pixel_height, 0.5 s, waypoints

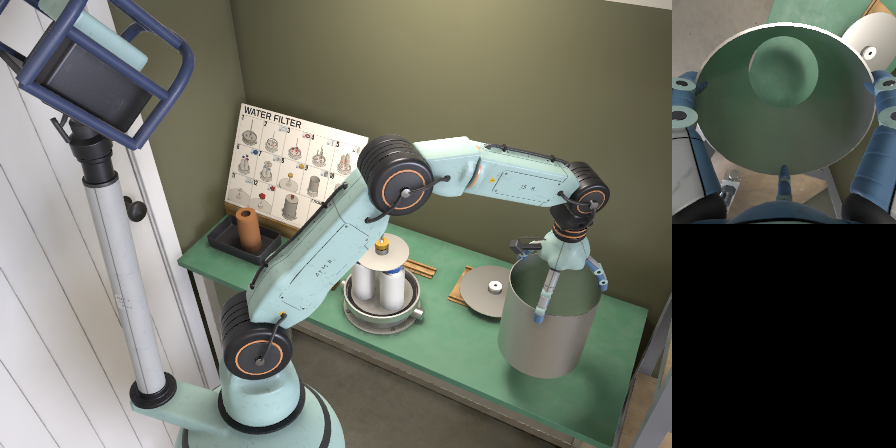R 392 914 835, 0 100 0, 54 0 84, 142, tips 0 -92 140, 82 47 138, -81 47 138. Base. Camera 1203, -3 65 76, 100 5 0

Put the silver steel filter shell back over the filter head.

R509238372500512501500t500535510i448471510m549471510 B500500500
